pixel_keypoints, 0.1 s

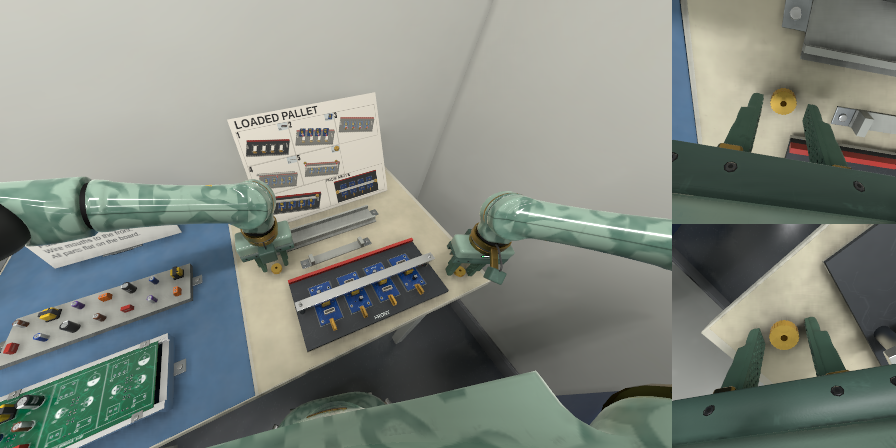R 313 117 563, 0 64 77, -100 -2 2, 41. L -151 97 553, 0 64 77, 94 -26 22, 41. Base. Head -10 50. Camera 522, 0 -64 -77

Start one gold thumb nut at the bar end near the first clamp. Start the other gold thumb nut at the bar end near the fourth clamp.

R646527500635568500610567500 L428522529451558524428568525 B500500500
